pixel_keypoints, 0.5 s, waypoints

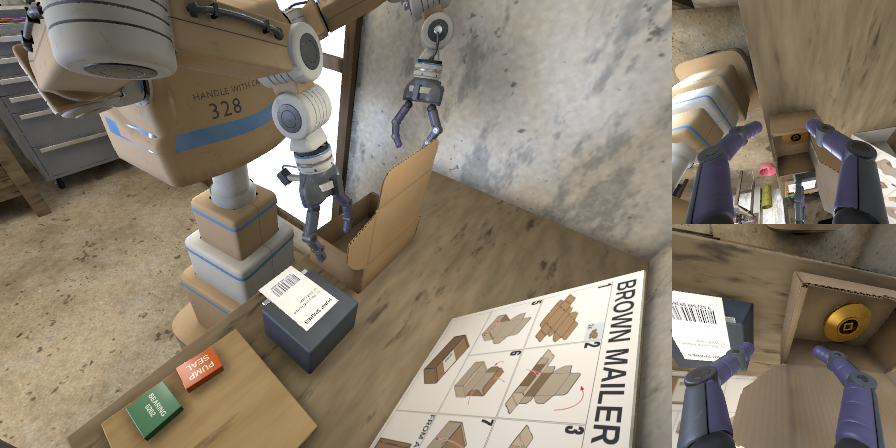R -3 29 583, 19 82 54, 54 -55 63, 69, tips 0 -43 146, 0 42 146. L 183 -193 764, -12 90 42, 75 37 -56, 52, tips 0 35 146, 0 -34 147. Base. Camera 1357, 7 -75 -65

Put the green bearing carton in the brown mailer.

R434474372419586392474560356t500500500i500501500 L586302499588387497560376502t500500500i500500500 B500500500
